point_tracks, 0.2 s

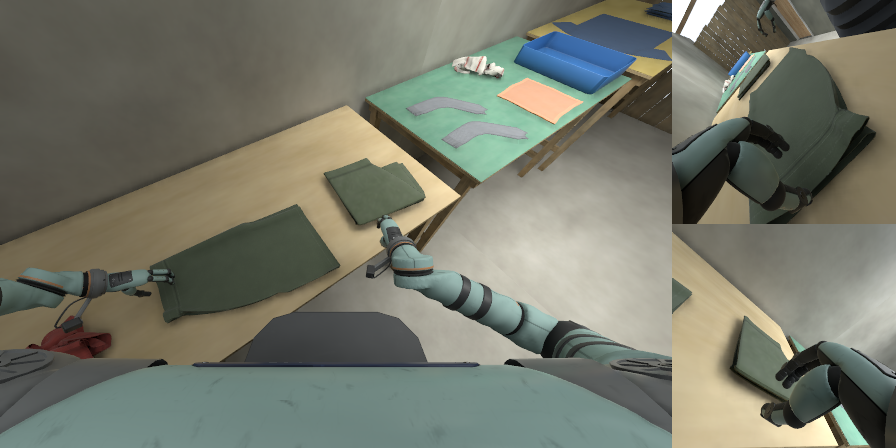R 128 28 633, -3 17 99, -7 -98 17, 30, tips 12 18 105, 18 61 105, 4 60 105. L -485 174 614, 6 48 87, -84 50 -22, 50, tips 12 -9 104, 18 -70 105, 3 -71 105. Base. Head 0 56. Camera 656, 0 -52 -85
0: (392.3, 226.2, 0.515)
1: (381.3, 241.5, 0.629)
2: (379.6, 224.1, 0.637)
3: (0.012, 0.018, 0.105)
4: (0.018, 0.061, 0.105)
5: (0.004, 0.060, 0.105)
10: (118.7, 273.9, 0.509)
11: (145.1, 293.6, 0.606)
12: (170.8, 279.4, 0.622)
13: (0.012, -0.009, 0.104)
14: (0.018, -0.070, 0.105)
15: (0.003, -0.071, 0.105)
base: (0.000, 0.000, 0.000)
head: (0.000, 0.978)

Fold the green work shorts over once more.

0: (392.4, 226.1, 0.515)
1: (381.3, 241.5, 0.629)
2: (379.6, 224.1, 0.637)
3: (0.013, 0.018, 0.105)
10: (120.9, 275.3, 0.515)
11: (146.7, 294.6, 0.612)
12: (172.1, 280.5, 0.627)
13: (0.012, -0.008, 0.104)
14: (0.018, -0.071, 0.105)
head: (0.002, 0.979)
